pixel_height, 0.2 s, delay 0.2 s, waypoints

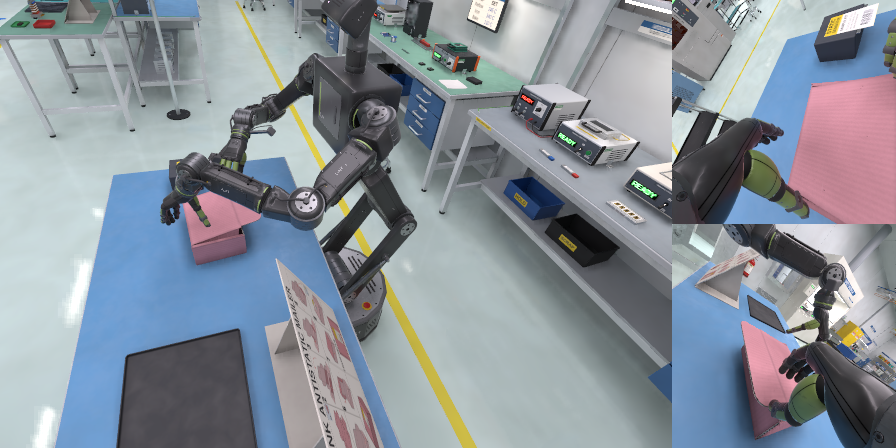R -285 720 973, -6 93 -37, -14 -37 -92, 41, tips 15 19 124, 21 75 125, 4 74 125, -12 76 122, -27 77 109. L -375 721 768, 15 99 -6, 92 -16 -35, 96, tips 15 12 123, 21 -105 124, 4 -106 125, -13 -106 122, -28 -103 103. Base. Camera 855, 5 67 74, 100 -8 0

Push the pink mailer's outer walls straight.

R247187132498535501500t500500500m500500500r500499500 L187225097499513498500t501499501i501500500m500501500r500500500l500499499 B500500500
